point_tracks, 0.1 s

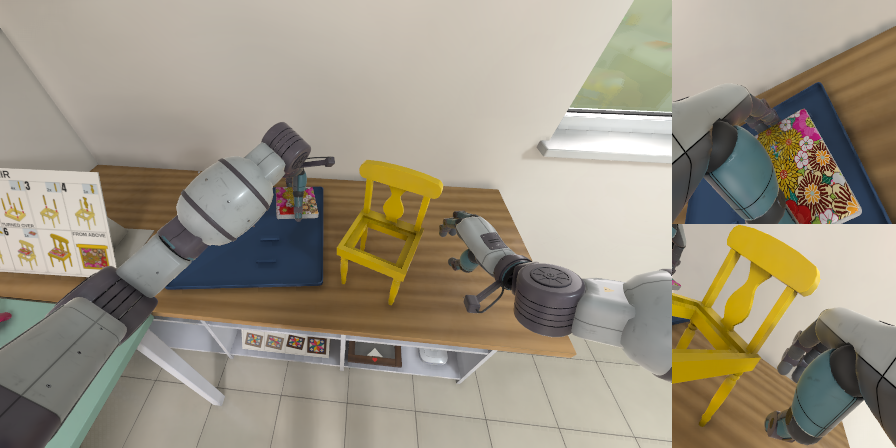R 273 53 662, -6 22 97, -11 -97 22, 50, tips 21 22 154, 30 93 155, 6 94 154. L -120 -73 840, -6 76 65, 18 65 -74, 119, tips 22 23 147, 30 -137 150, 6 -137 151. Base. Head 6 46. Camera 685, 0 -69 -72
0: (478.1, 236.3, 0.545)
1: (453.0, 260.1, 0.654)
2: (447.2, 230.8, 0.670)
3: (0.021, 0.022, 0.154)
4: (0.030, 0.093, 0.155)
5: (0.006, 0.094, 0.154)
10: (293.4, 162.8, 0.762)
11: (296.8, 213.0, 0.788)
12: (293.5, 186.0, 0.891)
13: (0.022, 0.023, 0.147)
14: (0.030, -0.137, 0.150)
15: (0.006, -0.137, 0.151)
base: (0.000, 0.000, 0.000)
head: (0.105, 0.803)

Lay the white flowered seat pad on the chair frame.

0: (477.9, 236.3, 0.546)
1: (452.9, 260.3, 0.655)
2: (447.0, 230.8, 0.670)
3: (0.021, 0.023, 0.153)
10: (296.4, 164.1, 0.718)
11: (299.9, 217.7, 0.734)
12: (292.8, 191.5, 0.842)
13: (0.020, 0.015, 0.149)
14: (0.030, -0.124, 0.154)
15: (0.006, -0.131, 0.152)
